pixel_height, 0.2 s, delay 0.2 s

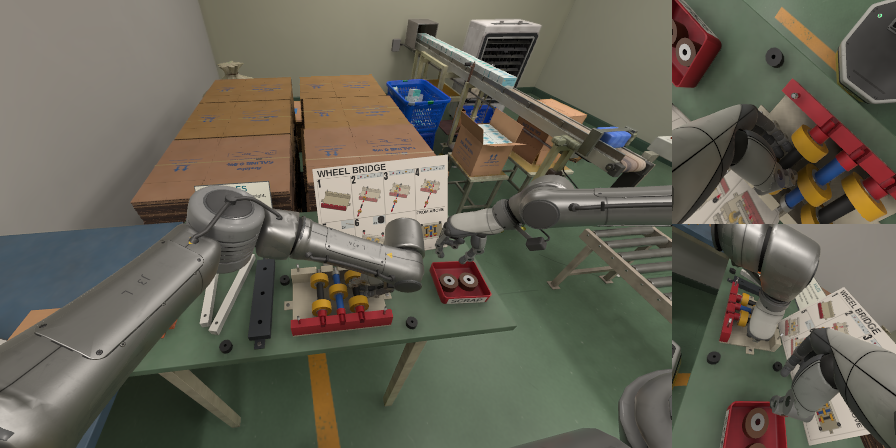R 285 513 421, 0 100 0, -92 0 40, 19, tips 15 26 134, 16 76 135, 7 47 80, -10 43 71. L 57 621 402, -75 65 16, -66 -74 -9, 26, tips 15 -30 134, 25 -71 136, 7 -71 136, -11 -44 68. Base. Camera 665, 0 69 72, 100 0 0

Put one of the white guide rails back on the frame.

R451256152500500500501t500500500i500499500m500500500r500500500 L370279076t499500500i500499500m500500500r500500503 B500500500
